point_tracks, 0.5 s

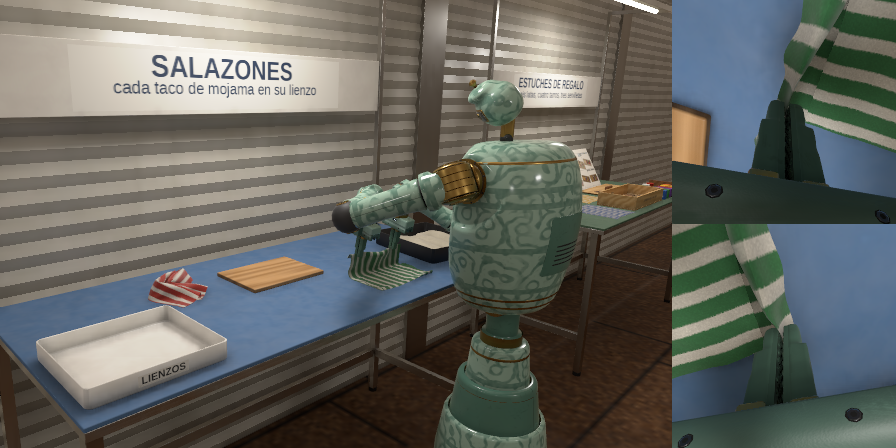R 210 78 2058, -16 91 38, -68 -38 63, 2. L 80 100 1938, -17 91 38, 68 39 -62, 2. Base. Camera 643, 2 -97 -24
0: (398.6, 214.2, 2.013)
1: (394.2, 245.4, 2.051)
2: (389.7, 243.0, 2.065)
10: (364.6, 220.3, 1.893)
11: (360.3, 253.2, 1.931)
12: (355.7, 250.5, 1.945)
base: (0.000, 0.000, 0.000)

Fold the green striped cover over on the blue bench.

0: (408.2, 217.7, 1.982)
1: (401.5, 248.3, 2.026)
2: (397.5, 245.7, 2.038)
10: (375.4, 224.4, 1.860)
11: (368.7, 256.8, 1.904)
12: (364.3, 253.7, 1.917)
